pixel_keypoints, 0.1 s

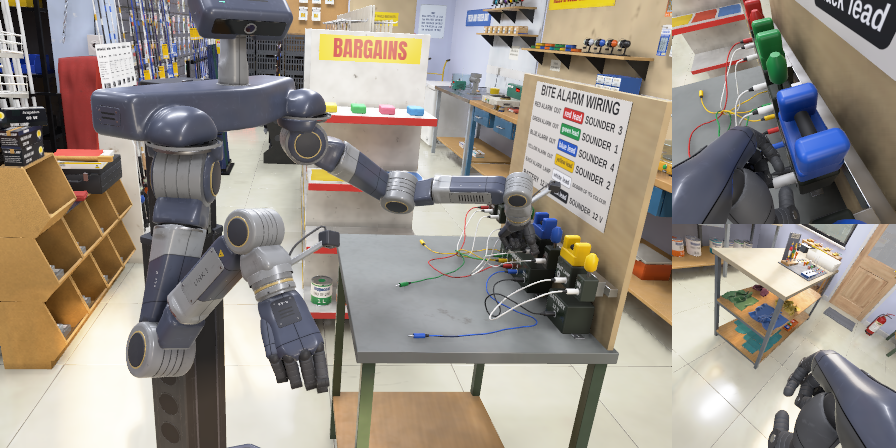R -28 227 790, 20 89 40, 32 33 -89, 8, tips 17 30 106, 18 63 108, 7 44 74, -10 40 66, -21 39 60. L 520 83 1471, 41 90 18, 13 14 -98, 9, tips 17 -30 106, 18 -64 108, 6 -44 71, -10 -40 63, -22 -40 56. Base. Camera 661, 5 -94 -33

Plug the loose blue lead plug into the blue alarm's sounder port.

R461631500477725502484745497t500500500i500500500m500500500r500500500l501500499 L677484500t500500500i500500500m500500502r500500502l500500502 B500500500
